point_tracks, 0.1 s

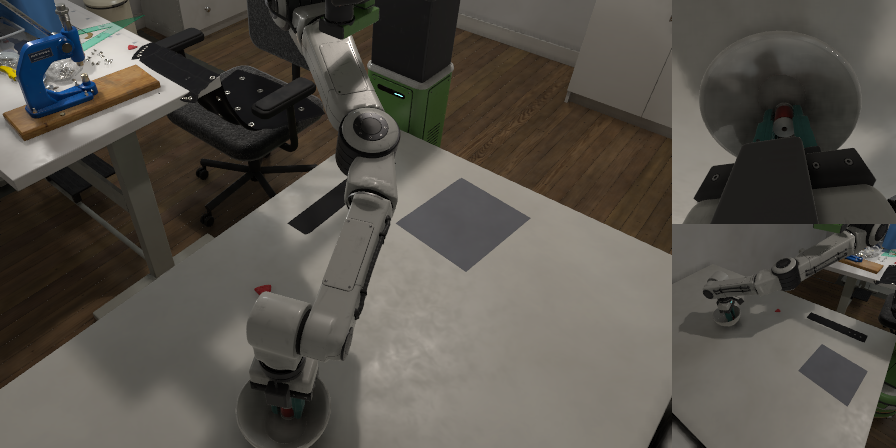R -78 296 924, 0 72 70, -98 -15 16, 27. Camera 1690, 0 -72 -70
0: (282.4, 364.1, 0.840)
1: (300.9, 406.8, 0.920)
2: (273.5, 401.0, 0.927)

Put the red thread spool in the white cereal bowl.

0: (283.4, 364.9, 0.841)
1: (304.4, 408.3, 0.921)
2: (270.6, 401.0, 0.929)
